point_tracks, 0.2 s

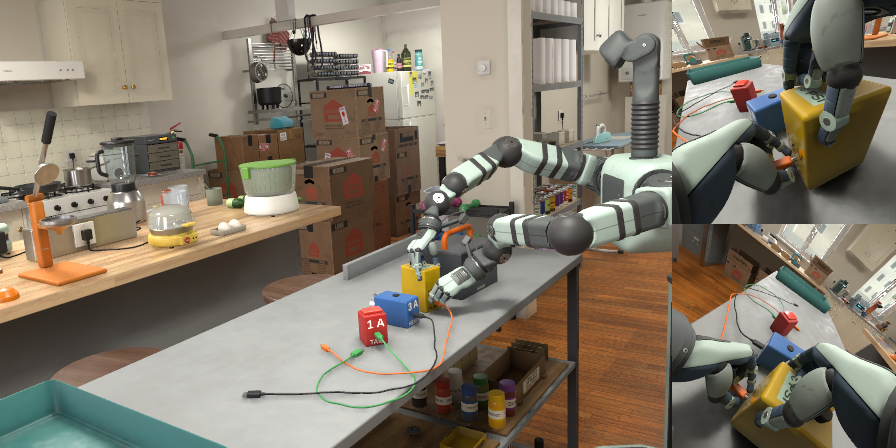R 235 128 1662, 18 98 -3, -79 13 -60, 39, tips 9 1 104, 12 68 108, 5 39 57, -9 36 47. L 259 194 1660, -33 68 65, 78 -18 59, 6, tips 5 -28 102, 13 -54 105, 6 -38 53, -9 -36 47. Base. Camera 573, -7 -98 -20
0: (417.6, 227.0, 1.665)
1: (434.4, 270.7, 1.679)
2: (418.1, 274.8, 1.644)
3: (0.009, 0.001, 0.104)
4: (0.012, 0.068, 0.108)
5: (0.005, 0.039, 0.057)
6: (-0.009, 0.036, 0.047)
10: (456.9, 268.4, 1.582)
11: (439.0, 296.9, 1.668)
12: (432.2, 299.4, 1.653)
13: (0.005, -0.028, 0.102)
14: (0.013, -0.054, 0.105)
15: (0.006, -0.038, 0.053)
16: (-0.009, -0.036, 0.047)
base: (0.000, 0.000, 0.000)

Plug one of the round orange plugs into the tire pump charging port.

0: (418.5, 236.3, 1.666)
1: (435.5, 279.4, 1.678)
2: (423.6, 283.5, 1.652)
3: (0.016, 0.046, 0.095)
4: (0.015, 0.035, 0.101)
5: (0.005, 0.038, 0.055)
6: (-0.009, 0.035, 0.048)
10: (458.1, 269.8, 1.577)
11: (441.6, 297.7, 1.666)
12: (431.9, 301.2, 1.644)
13: (0.012, -0.021, 0.104)
14: (0.013, -0.063, 0.105)
15: (0.006, -0.035, 0.058)
16: (-0.008, -0.035, 0.051)
